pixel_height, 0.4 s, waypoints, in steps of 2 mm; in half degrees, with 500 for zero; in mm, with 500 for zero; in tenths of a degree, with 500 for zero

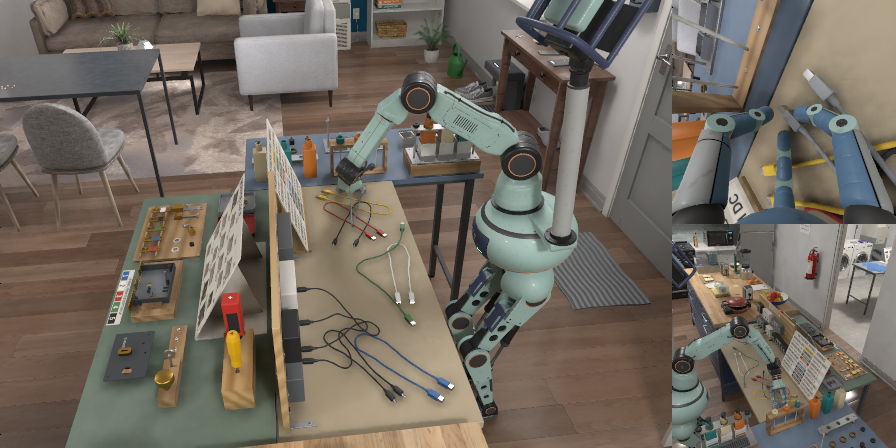R 32 1080 1816, 1 68 73, -2 73 -68, 28, tips 0 -22 146, 19 11 147, -19 11 147. Base. Camera 1965, -1 57 82, 100 2 0

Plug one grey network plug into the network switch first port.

R346184443500500500501t500500500i500500500m500500500
